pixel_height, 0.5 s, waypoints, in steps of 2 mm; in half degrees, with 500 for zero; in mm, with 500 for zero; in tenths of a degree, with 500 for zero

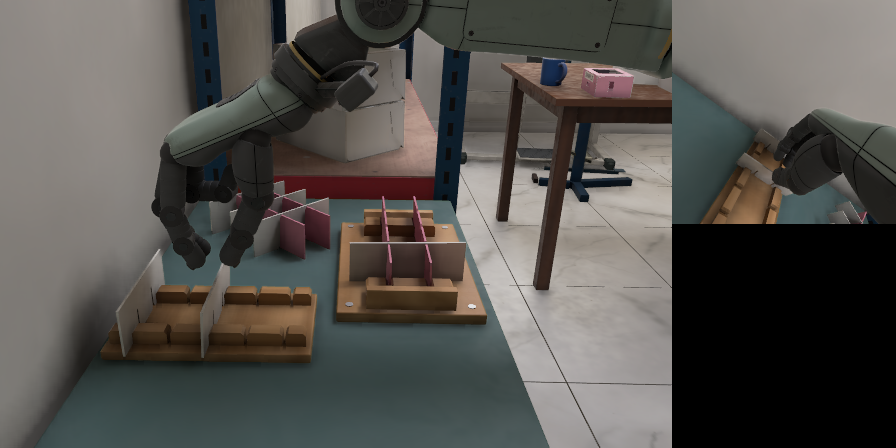R -112 238 501, -10 99 1, -99 -10 3, 10, tips 19 42 149, 31 71 150, 9 71 150, -14 49 79. Base. Camera 1147, 0 39 92, 100 0 0

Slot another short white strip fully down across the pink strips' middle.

R216278438500500500499t500500500i500500500m500500500r500500500 B500500500
